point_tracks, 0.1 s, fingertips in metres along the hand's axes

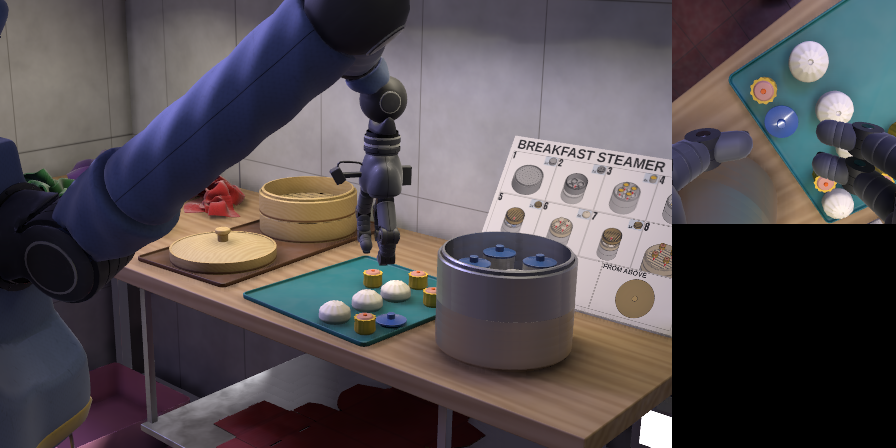R 72 53 1620, -1 96 27, -15 -27 95, 50, tips 0 -38 161, 15 35 162, -15 35 162. Base. Camera 1455, 0 -96 -28
0: (380.0, 185.0, 1.587)
1: (382.3, 261.1, 1.587)
2: (374.2, 248.3, 1.654)
3 thumb: (0.000, -0.038, 0.161)
4 index: (0.015, 0.035, 0.162)
5 middle: (-0.015, 0.035, 0.162)
base: (0.000, 0.000, 0.000)

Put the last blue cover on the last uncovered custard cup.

0: (382.0, 196.1, 1.592)
1: (381.3, 272.0, 1.591)
2: (379.6, 258.5, 1.659)
3 thumb: (0.000, -0.037, 0.161)
4 index: (0.015, 0.036, 0.162)
5 middle: (-0.015, 0.036, 0.162)
